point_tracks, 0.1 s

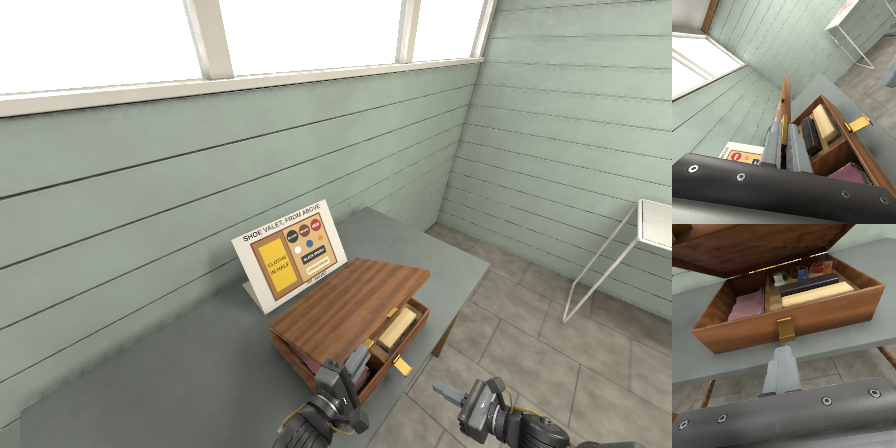R 259 412 640, -64 -3 76, 70 -41 58, 0. L 61 291 569, 58 -41 70, 31 91 28, 8. Base. Head 0 35. Camera 813, 0 -82 -58
0: (490.5, 415.1, 0.549)
1: (435.7, 389.3, 0.635)
2: (439.5, 383.1, 0.646)
10: (330.1, 401.2, 0.485)
11: (363.7, 357.5, 0.573)
12: (360.2, 347.9, 0.565)
base: (0.000, 0.000, 0.000)
head: (0.001, 0.618)

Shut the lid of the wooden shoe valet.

0: (490.2, 414.8, 0.549)
1: (435.5, 389.1, 0.635)
2: (439.3, 382.8, 0.647)
10: (335.2, 412.2, 0.495)
11: (366.8, 366.5, 0.583)
12: (364.3, 358.2, 0.574)
